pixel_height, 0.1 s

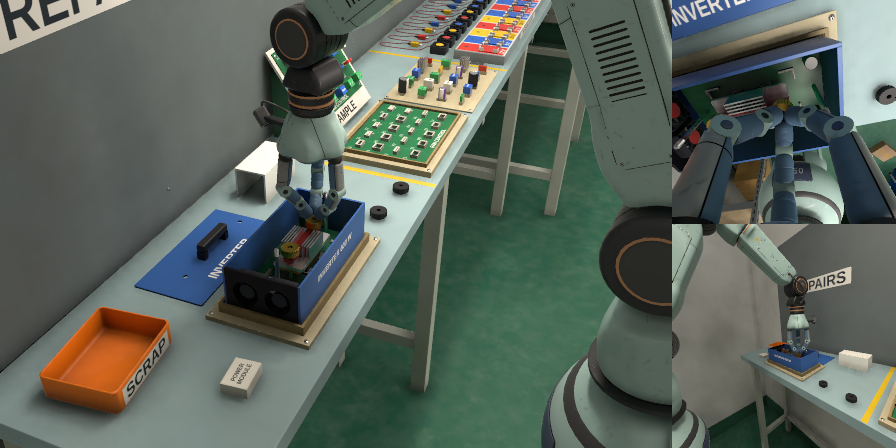R -30 524 849, 1 100 0, 92 -1 38, 3, tips 0 -10 147, 8 5 147, -9 5 147. Base. Camera 613, 0 54 84, 100 0 0

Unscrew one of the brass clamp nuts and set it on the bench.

R313209085500547500499t500500500i500500500m500500500 B500500500
